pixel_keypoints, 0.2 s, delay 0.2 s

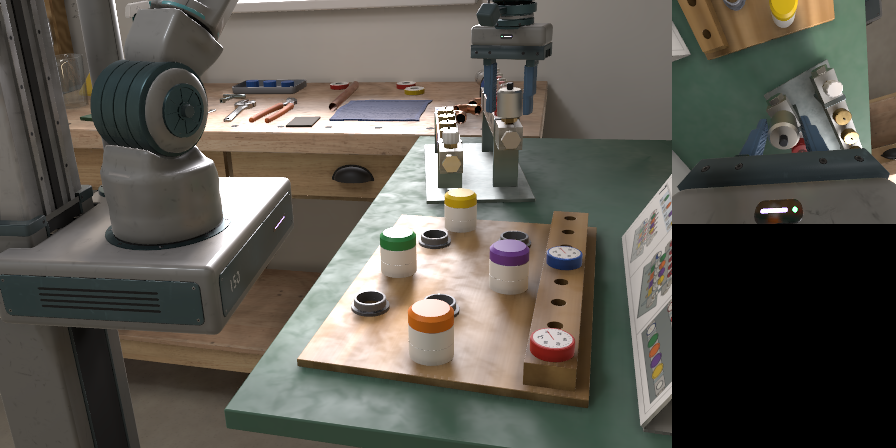R 268 -184 1109, 6 93 36, -87 -14 48, 47. Base. Camera 397, -6 -93 -36

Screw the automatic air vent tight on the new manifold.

R673207501695326505648325497 B500500500
